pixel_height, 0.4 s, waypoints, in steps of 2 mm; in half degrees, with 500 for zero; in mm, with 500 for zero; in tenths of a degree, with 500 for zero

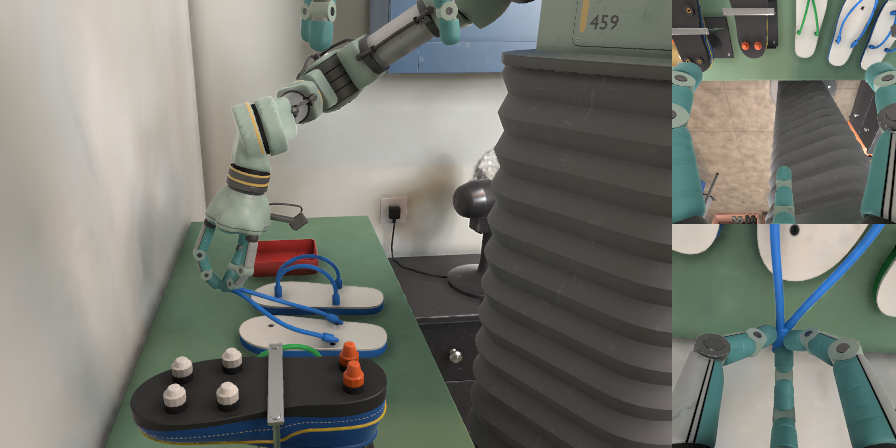R -169 381 754, -27 96 -8, -26 -15 -96, 7, tips 0 -16 146, 6 5 144, -9 5 145. L 22 16 530, 0 100 0, -59 0 81, 142, tips 0 82 147, 71 -41 147, -71 -41 147. Base. Camera 1257, 0 36 93, 100 0 0

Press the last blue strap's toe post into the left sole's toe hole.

R217314409500500501493t500513494i493492494m508492495 L360029621 B500500500
